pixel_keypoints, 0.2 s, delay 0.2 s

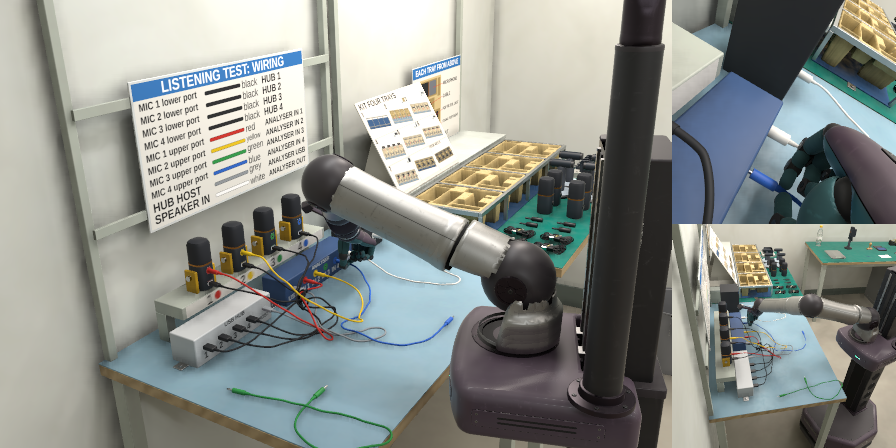R 33 109 1698, -11 89 44, 54 -32 78, 0, tips 17 36 107, 19 54 109, 7 43 74, -10 40 66, -21 39 60. Base. Camera 729, -4 -93 -35

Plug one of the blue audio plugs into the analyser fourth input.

Rt503516491i503484490m500500497r500500497l500500497
